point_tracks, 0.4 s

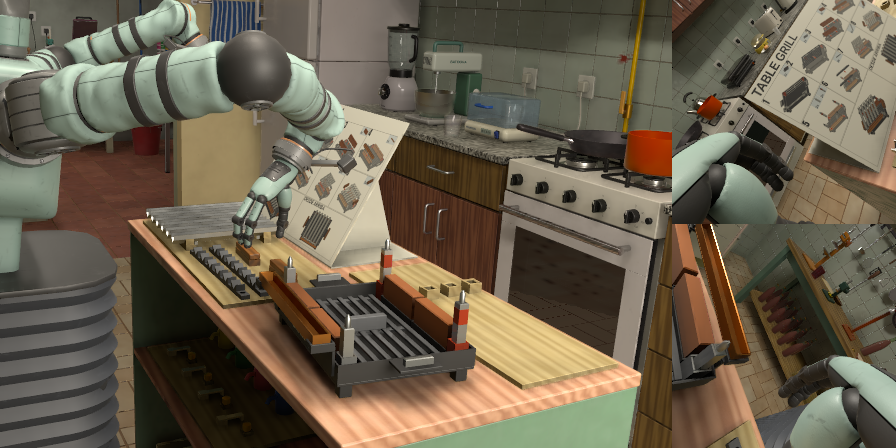R -111 18 1215, -16 93 33, -64 16 -75, 60, tips 12 3 105, 17 76 106, 3 76 105. L -265 -276 1789, -4 96 26, -100 -4 -3, 40, tips 13 -13 104, 18 -65 105, 3 -66 105. Base. Camera 1340, 4 -96 -27
0: (272.8, 159.5, 1.175)
1: (280.7, 230.1, 1.245)
2: (243.6, 239.0, 1.185)
3: (0.012, 0.003, 0.105)
4: (0.017, 0.076, 0.106)
5: (0.003, 0.076, 0.105)
10: (217.7, 46.1, 1.758)
11: (204.2, 99.9, 1.788)
12: (230.8, 101.0, 1.790)
13: (0.013, -0.013, 0.104)
14: (0.018, -0.065, 0.105)
15: (0.003, -0.066, 0.105)
base: (0.000, 0.000, 0.000)

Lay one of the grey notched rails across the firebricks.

0: (255.8, 160.4, 1.200)
1: (275.9, 232.2, 1.258)
2: (226.7, 235.6, 1.226)
10: (217.6, 46.0, 1.758)
11: (204.2, 99.9, 1.788)
12: (230.8, 101.0, 1.790)
